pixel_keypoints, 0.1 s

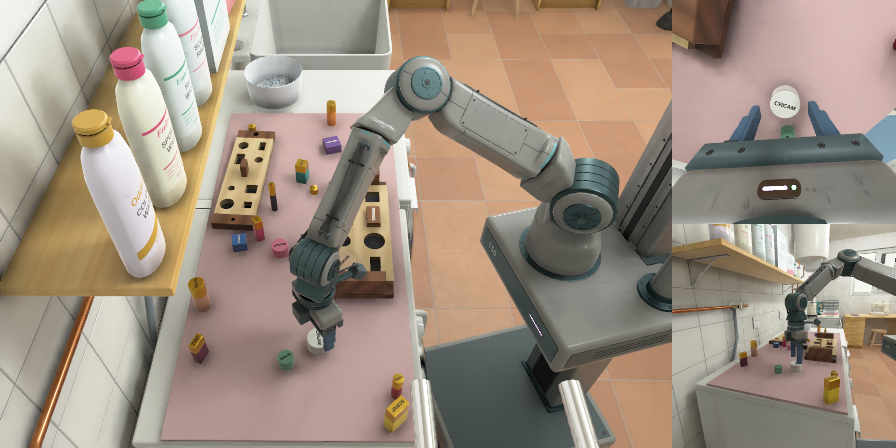R -35 212 1112, 0 66 75, 54 63 -56, 68. Base. Camera 1038, -1 -66 -75

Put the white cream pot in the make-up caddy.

R480616511470642509493689510 B500500500
